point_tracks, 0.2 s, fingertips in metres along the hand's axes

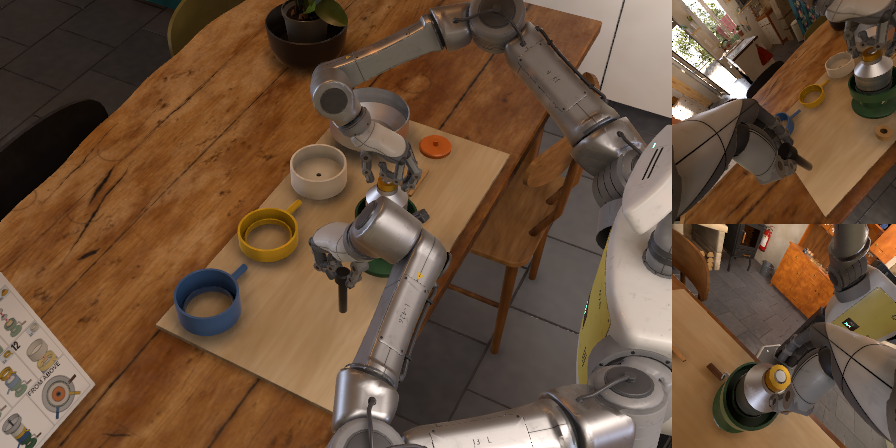R 104 -90 1684, 2 69 73, 96 18 -19, 55, tips 13 15 134, 25 86 135, 7 87 135, -11 45 69. L 10 85 1428, 2 69 72, 71 50 -49, 20, tips 15 -30 134, 26 -66 136, 7 -66 135, -11 -47 60. Base. Camera 1396, -1 -69 -72
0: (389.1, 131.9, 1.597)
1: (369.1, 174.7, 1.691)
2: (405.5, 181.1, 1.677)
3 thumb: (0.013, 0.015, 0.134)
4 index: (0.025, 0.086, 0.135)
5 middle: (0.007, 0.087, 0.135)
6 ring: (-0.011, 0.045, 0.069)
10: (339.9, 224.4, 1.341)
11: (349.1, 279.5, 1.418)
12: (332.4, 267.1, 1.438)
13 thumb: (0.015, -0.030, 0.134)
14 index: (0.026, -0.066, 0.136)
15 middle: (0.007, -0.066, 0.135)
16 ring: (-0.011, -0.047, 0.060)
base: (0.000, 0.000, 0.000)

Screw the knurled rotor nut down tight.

0: (389.2, 128.3, 1.591)
1: (369.3, 171.5, 1.685)
2: (405.6, 177.8, 1.671)
5 middle: (0.007, 0.086, 0.135)
6 ring: (-0.011, 0.043, 0.071)
10: (339.8, 224.4, 1.341)
11: (345.9, 277.1, 1.421)
12: (335.5, 269.4, 1.434)
13 thumb: (0.012, -0.051, 0.127)
14 index: (0.025, -0.056, 0.132)
15 middle: (0.006, -0.056, 0.131)
16 ring: (-0.011, -0.046, 0.060)
